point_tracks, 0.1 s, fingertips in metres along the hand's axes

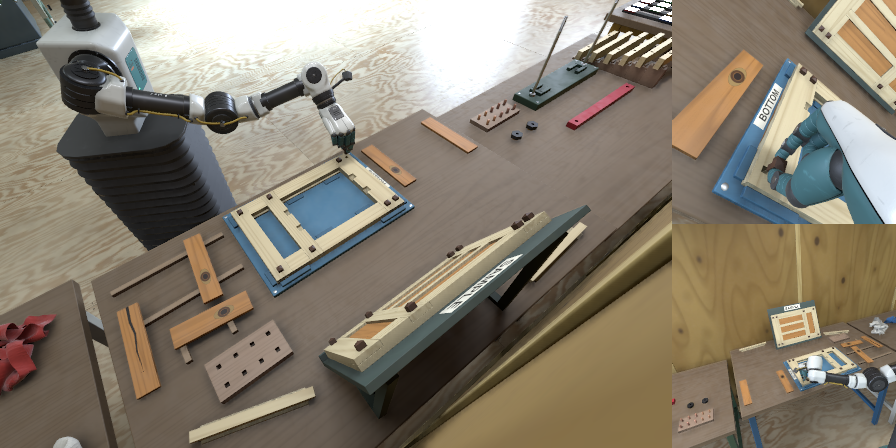R 30 -239 1035, 9 64 76, 58 58 -57, 2, tips 16 35 124, 16 59 125, 7 45 63, -10 43 55, -22 42 51. Base. Camera 1560, -6 -61 -79
0: (341.6, 112.1, 0.944)
1: (342.5, 145.0, 1.042)
2: (346.6, 148.2, 1.029)
3 thumb: (0.016, 0.035, 0.124)
4 index: (0.016, 0.059, 0.125)
5 middle: (0.007, 0.045, 0.063)
6 ring: (-0.010, 0.043, 0.055)
7 little: (-0.022, 0.042, 0.051)
base: (0.000, 0.000, 0.000)

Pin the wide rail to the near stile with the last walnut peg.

0: (341.7, 112.2, 0.944)
1: (342.7, 145.3, 1.041)
2: (346.6, 148.3, 1.029)
3 thumb: (0.017, 0.046, 0.120)
4 index: (0.018, 0.046, 0.120)
7 little: (-0.021, 0.042, 0.051)
